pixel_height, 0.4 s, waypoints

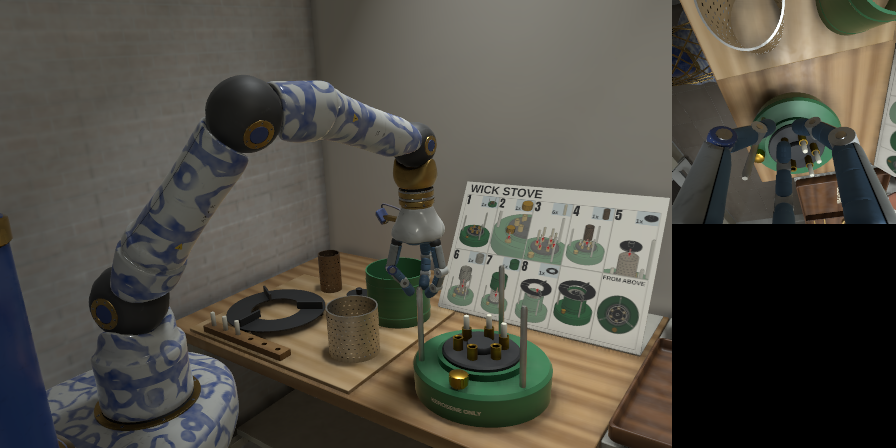R 121 391 931, 2 100 0, 99 -2 14, 23, tips 0 -20 146, 17 10 146, -17 9 147. Base. Camera 559, -2 27 96, 100 7 0

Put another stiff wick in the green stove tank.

R343287152501510502501t500501500i500500500m500500500 B500500500
